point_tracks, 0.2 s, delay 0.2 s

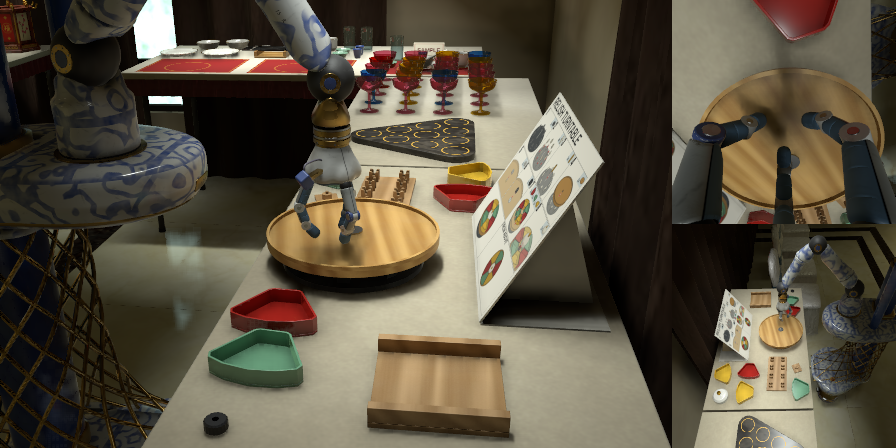R -3 8 1193, 2 92 39, -52 -33 79, 46, tips 0 -31 147, 27 16 147, -27 16 147. Base. Camera 574, -2 -92 -39
0: (331.6, 159.4, 1.146)
1: (343.8, 234.5, 1.167)
2: (323.1, 221.4, 1.219)
3: (0.000, -0.031, 0.147)
4: (0.027, 0.016, 0.147)
5: (-0.027, 0.016, 0.147)
base: (0.000, 0.000, 0.000)

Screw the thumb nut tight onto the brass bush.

0: (305.7, 190.4, 1.056)
1: (317.3, 271.8, 1.076)
2: (300.4, 254.6, 1.132)
5: (-0.027, 0.015, 0.147)
